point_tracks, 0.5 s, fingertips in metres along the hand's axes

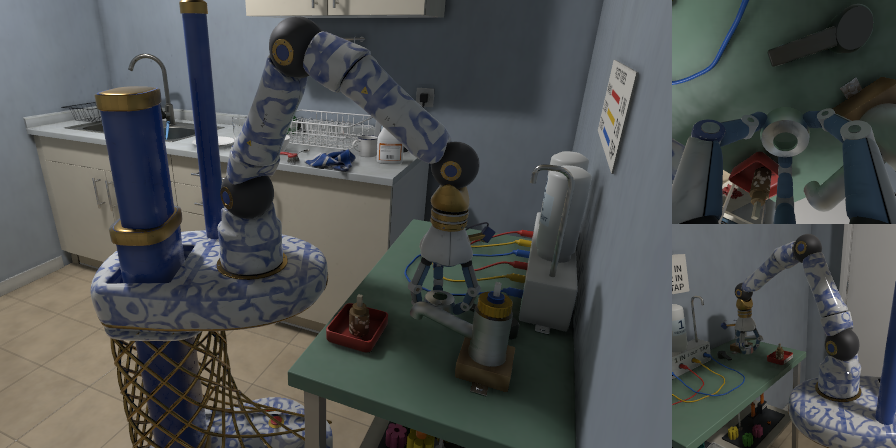R 187 139 827, -1 92 39, -8 39 -92, 47, tips 0 -29 145, 27 17 145, -28 19 146. Base. Camera 501, 1 -92 -39
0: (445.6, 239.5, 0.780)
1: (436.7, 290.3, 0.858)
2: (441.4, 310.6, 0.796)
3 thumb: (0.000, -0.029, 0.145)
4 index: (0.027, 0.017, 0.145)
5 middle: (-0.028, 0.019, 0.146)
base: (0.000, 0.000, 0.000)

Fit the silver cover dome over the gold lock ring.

0: (463.4, 198.2, 0.721)
1: (447.7, 259.0, 0.791)
2: (463.5, 273.4, 0.744)
3 thumb: (0.000, 0.013, 0.117)
4 index: (-0.021, -0.012, 0.101)
5 middle: (0.022, -0.013, 0.100)
